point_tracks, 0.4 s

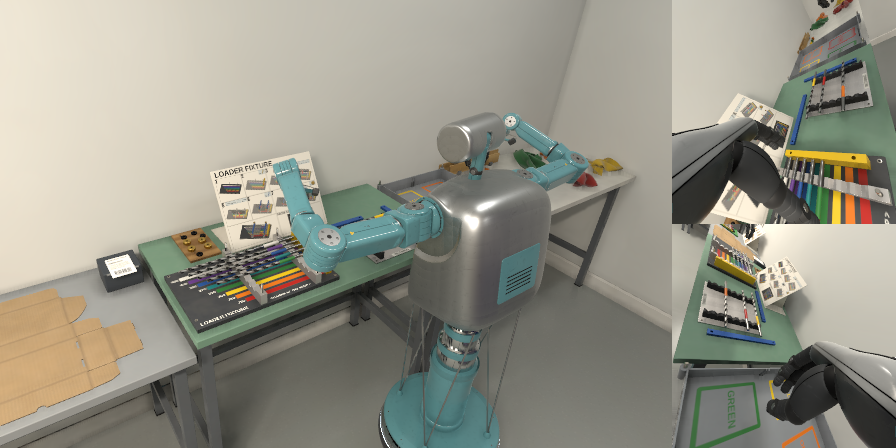R 570 -237 1944, -6 86 51, -98 -14 12, 19, tips 15 30 125, 24 63 125, 7 64 126. L -115 -27 1514, -5 86 50, -17 49 -85, 96, tips 15 12 123, 24 -105 124, 6 -106 125. Base. Camera 970, 5 -86 -50
0: (480.0, 137.4, 1.883)
1: (478.7, 165.8, 1.941)
2: (469.1, 164.7, 1.946)
3: (0.015, 0.030, 0.125)
4: (0.024, 0.063, 0.125)
5: (0.007, 0.064, 0.126)
10: (299.5, 180.5, 1.453)
11: (294.5, 223.4, 1.464)
12: (303.0, 206.1, 1.564)
13: (0.015, 0.012, 0.123)
14: (0.024, -0.105, 0.124)
15: (0.006, -0.106, 0.125)
base: (0.000, 0.000, 0.000)

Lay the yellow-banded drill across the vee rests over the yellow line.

0: (480.0, 137.4, 1.883)
1: (478.6, 165.8, 1.941)
2: (469.0, 164.7, 1.946)
3: (0.015, 0.029, 0.125)
10: (317.6, 181.9, 1.535)
11: (315.8, 222.1, 1.552)
12: (317.1, 205.9, 1.644)
13: (0.015, 0.003, 0.124)
14: (0.024, -0.097, 0.125)
15: (0.006, -0.096, 0.125)
